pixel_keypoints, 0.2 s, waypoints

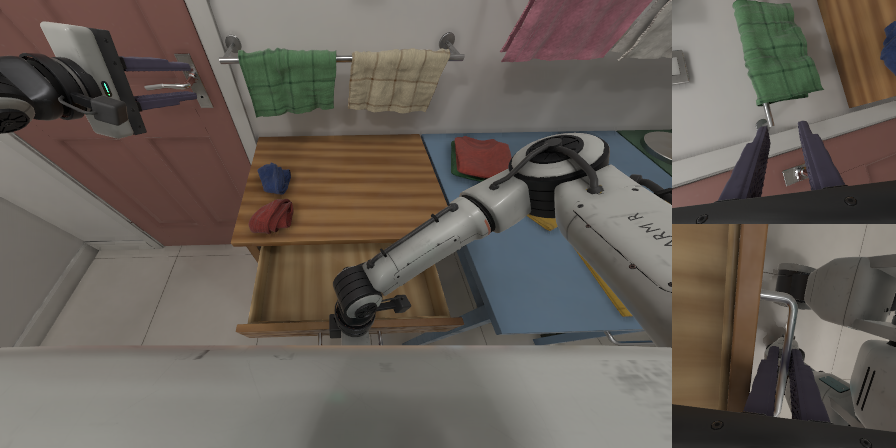R 34 295 514, 1 74 67, 3 67 -74, 14. L -291 -273 429, 29 -54 79, -11 80 59, 36. Base. Head 0 56. Camera 1327, 0 -56 -83

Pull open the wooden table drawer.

R516656500513674508514706492 L282292500 B500500500 E500499
